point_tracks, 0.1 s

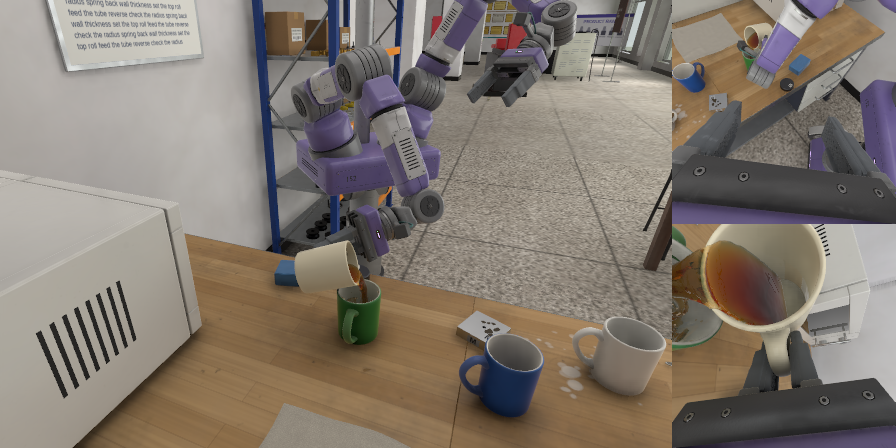R -23 57 762, -88 41 -23, -31 -87 -38, 18. L 336 -277 872, -69 73 -4, -40 -33 85, 94. Camera 522, 0 -90 -44
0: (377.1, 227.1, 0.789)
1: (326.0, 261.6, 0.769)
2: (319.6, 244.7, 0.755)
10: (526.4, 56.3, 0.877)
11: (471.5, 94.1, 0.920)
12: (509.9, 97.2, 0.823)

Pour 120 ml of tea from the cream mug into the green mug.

0: (379.1, 229.2, 0.793)
1: (325.4, 256.3, 0.765)
2: (322.7, 247.1, 0.757)
10: (526.4, 56.2, 0.877)
11: (471.4, 94.0, 0.921)
12: (509.9, 97.1, 0.823)
